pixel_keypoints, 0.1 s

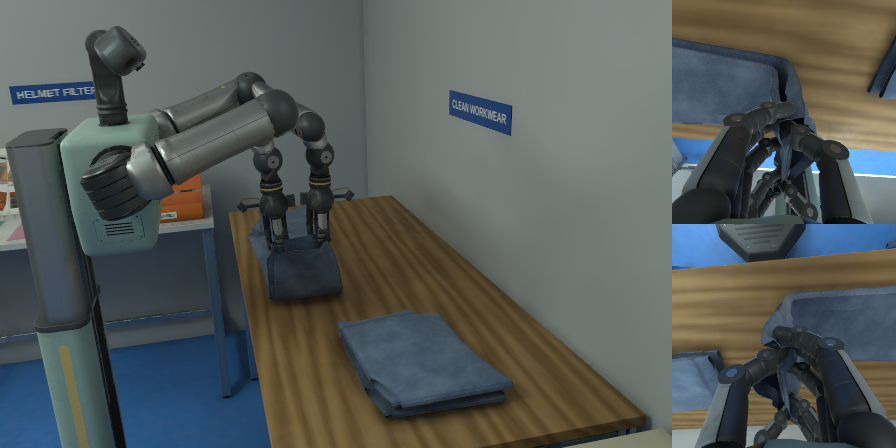R -156 54 1666, 9 94 33, -21 -30 93, 0, tips 0 -4 141, 23 -3 142, 0 14 148, -23 3 144. L -44 39 1690, -1 95 32, 21 31 -93, 0, tips 0 4 142, 23 2 142, 0 -14 148, -23 -1 144. Base. Camera 1558, -5 -95 -32

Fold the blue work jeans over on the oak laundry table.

R437465502443530501442526501t500512494i500500500m500484494r500493497 L483457502484521499482517504t500486492i500501500m500518494r500505497 B500544500
